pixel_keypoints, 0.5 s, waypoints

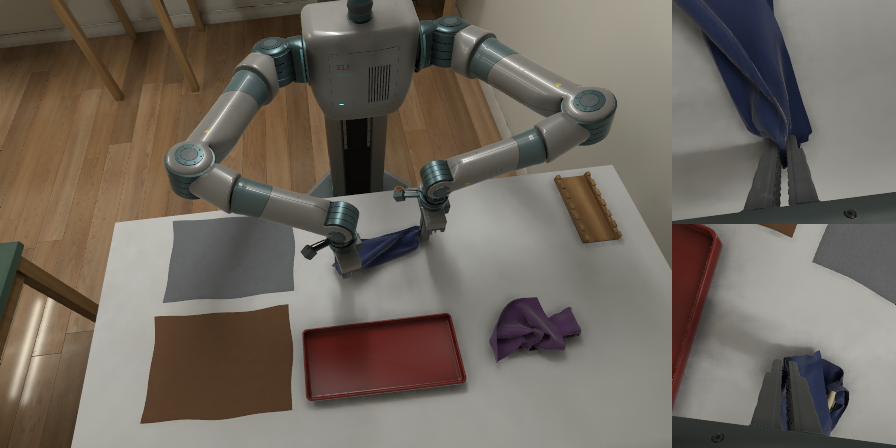R 24 126 1113, 6 51 86, -32 -80 50, 7. L 250 29 1194, 6 51 86, -11 -85 51, 8. Base. Camera 1934, -6 -51 -86

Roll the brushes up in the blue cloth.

R508546504511580506508571502 L592480502585509500586518503
